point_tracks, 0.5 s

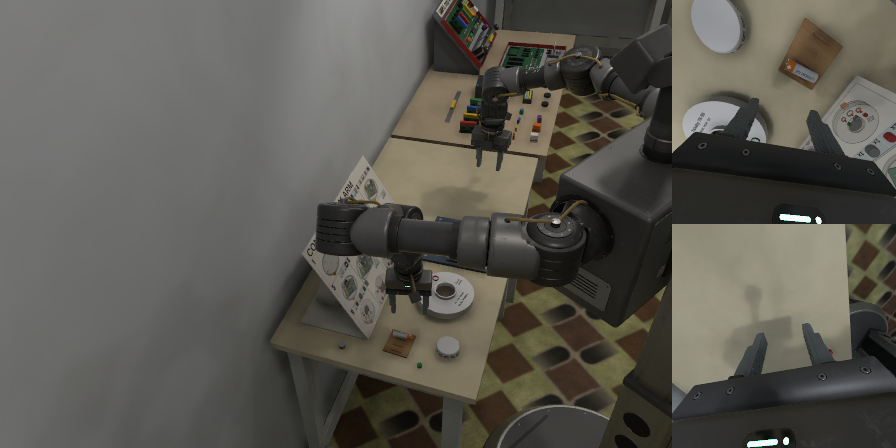R 477 -186 1878, 9 76 65, 88 24 -40, 50. L 186 214 1523, 9 76 65, -98 -3 17, 68. Base. Camera 1227, -9 -76 -65
0: (490.9, 130.4, 1.800)
1: (476.8, 161.1, 1.892)
2: (499.0, 165.7, 1.864)
10: (407.7, 274.2, 1.445)
11: (391.0, 306.5, 1.530)
12: (425.9, 308.3, 1.515)
base: (0.000, 0.000, 0.000)

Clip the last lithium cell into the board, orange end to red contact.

0: (491.0, 130.5, 1.801)
1: (476.8, 161.2, 1.893)
2: (499.0, 165.8, 1.864)
10: (400.7, 291.3, 1.418)
11: (384.4, 320.6, 1.510)
12: (418.7, 328.2, 1.482)
